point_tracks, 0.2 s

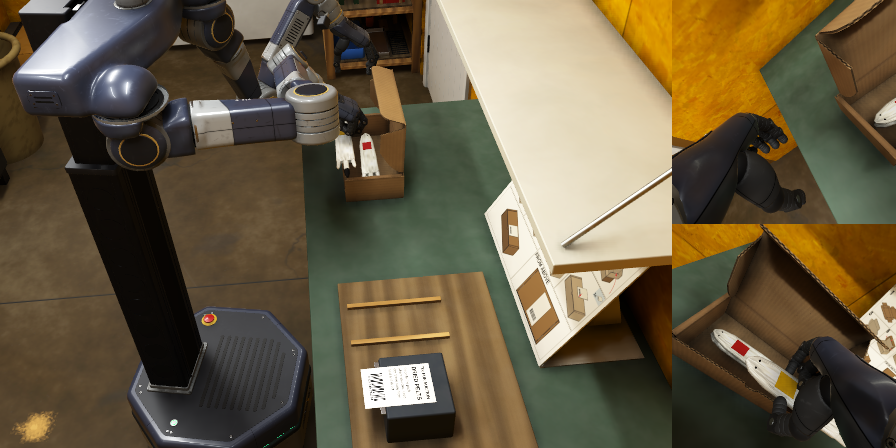R 17 -204 1603, 4 75 66, 100 -9 4, 18, tips 17 24 107, 17 69 107, 6 45 63, -10 43 56, -22 42 50. L 47 -409 1796, -4 75 66, -100 0 -5, 66, tips 15 -6 125, 21 -87 126, 4 -87 126, -13 -87 121, -28 -90 109. Base. Camera 1870, -5 -74 -67
0: (340.6, 91.5, 1.523)
1: (334.4, 136.8, 1.602)
2: (350.5, 135.5, 1.604)
3: (0.017, 0.024, 0.107)
4: (0.017, 0.069, 0.107)
5: (0.006, 0.045, 0.063)
6: (-0.010, 0.043, 0.056)
7: (-0.022, 0.042, 0.050)
10: (355.3, 25.1, 1.716)
11: (336.6, 67.7, 1.793)
12: (369.0, 68.1, 1.798)
13: (0.015, -0.006, 0.125)
14: (0.021, -0.087, 0.126)
15: (0.004, -0.087, 0.126)
16: (-0.013, -0.087, 0.121)
17: (-0.028, -0.090, 0.109)
base: (0.000, 0.000, 0.000)

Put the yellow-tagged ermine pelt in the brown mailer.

0: (349.4, 85.1, 1.563)
1: (346.2, 129.2, 1.642)
2: (355.7, 128.4, 1.643)
3: (0.017, 0.027, 0.105)
4: (0.018, 0.063, 0.106)
6: (-0.010, 0.042, 0.056)
7: (-0.021, 0.041, 0.051)
10: (355.3, 25.1, 1.716)
11: (336.5, 67.7, 1.793)
12: (369.1, 68.0, 1.797)
16: (-0.012, -0.087, 0.121)
17: (-0.027, -0.090, 0.109)
